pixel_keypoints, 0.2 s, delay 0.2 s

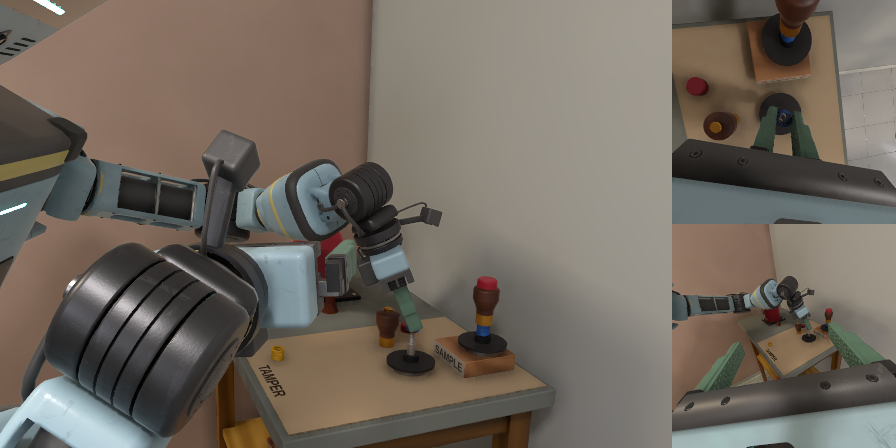R -51 27 492, 18 -13 98, 98 -4 -18, 110. L 114 142 905, 38 90 21, 1 22 -98, 19. Base. Camera 416, 2 -97 -22

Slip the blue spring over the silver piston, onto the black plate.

L545543500576656503573644497
